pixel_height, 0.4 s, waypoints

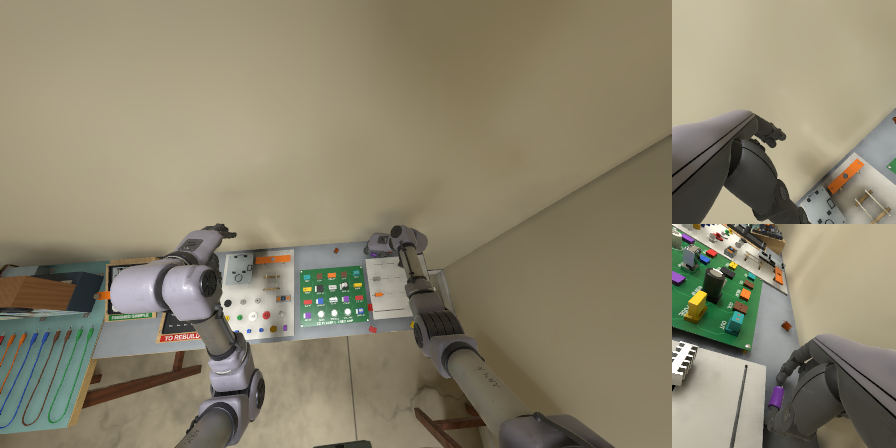R 160 913 302, -2 100 0, -95 -2 32, 21, tips 16 21 125, 23 72 126, 5 43 74, -11 40 66, -27 38 59. L -290 556 178, -7 100 6, -5 6 -100, 96, tips 15 12 123, 26 -105 124, 5 -106 125, -16 -106 122, -40 -102 103. Base. Head -6 64. Camera 930, 0 90 43, 100 0 0

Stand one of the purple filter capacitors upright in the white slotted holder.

R373252017501502500500t500500500i499500500m500500499r500500500l500500500 L223254373t500500500l500500499 B500500500
